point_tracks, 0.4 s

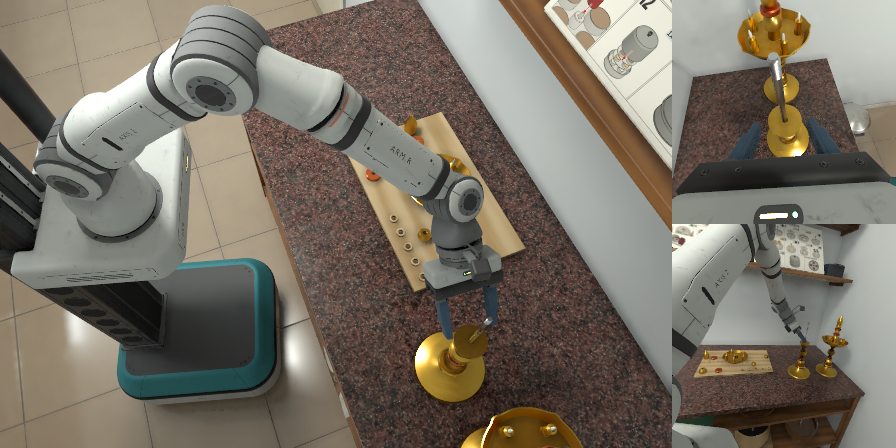R 217 162 839, 21 90 38, -96 27 -12, 66. Base. Camera 1060, -2 -45 -89
0: (459.7, 257.5, 0.794)
1: (492.9, 314.6, 0.844)
2: (443.6, 330.1, 0.834)
base: (0.000, 0.000, 0.000)

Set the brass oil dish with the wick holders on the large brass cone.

0: (454.0, 201.4, 0.824)
1: (479.8, 262.1, 0.872)
2: (444.1, 272.2, 0.865)
